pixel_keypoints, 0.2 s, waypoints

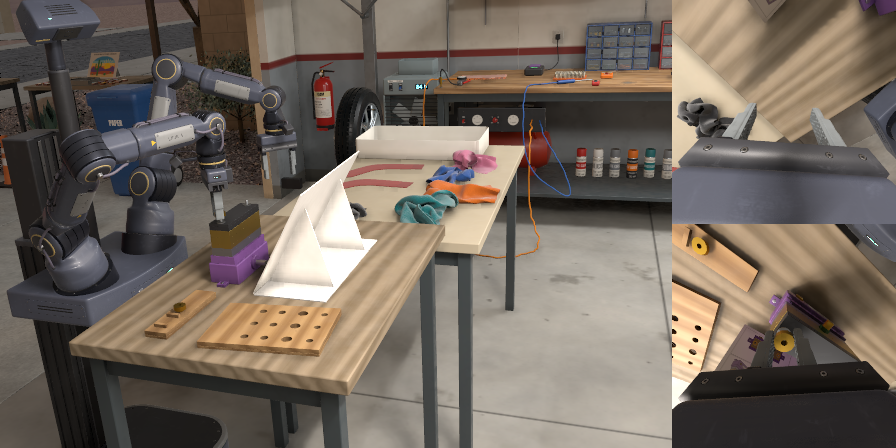R -295 -28 1771, 6 94 33, -33 -29 90, 26. L -170 -156 2136, 7 94 32, -90 19 -38, 74. Base. Camera 723, -6 -94 -33

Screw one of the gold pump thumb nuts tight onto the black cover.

R376416501383487507382483494 L439364500 B500500500
